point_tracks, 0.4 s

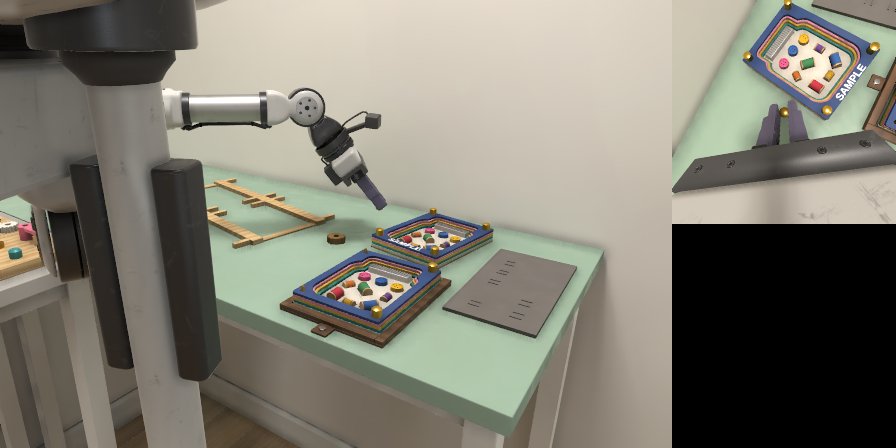R 81 -44 991, 61 73 30, 5 35 -94, 13. Base. Camera 371, 1 -94 -35
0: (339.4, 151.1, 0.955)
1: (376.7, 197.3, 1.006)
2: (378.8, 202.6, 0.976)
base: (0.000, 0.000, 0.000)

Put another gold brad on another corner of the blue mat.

0: (335.0, 159.3, 0.896)
1: (374.0, 217.6, 0.900)
2: (365.9, 221.9, 0.879)
